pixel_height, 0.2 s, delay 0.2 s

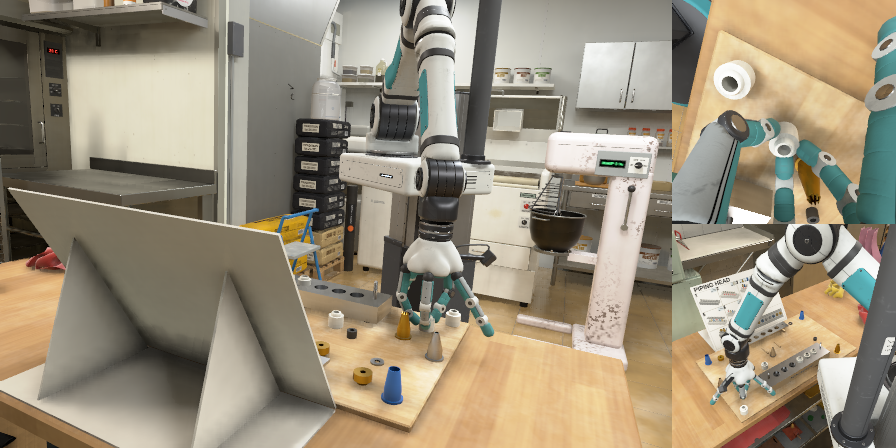R 184 323 807, 0 100 0, -81 0 -58, 23, tips 0 -19 147, 106 -34 135, 12 16 146, -11 16 147, -107 -35 134. Base. Camera 361, 1 19 98, 100 -6 0

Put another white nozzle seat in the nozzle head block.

R412286090500488500485t500511494i489503507m494492495r506490494l509503506 B500500500
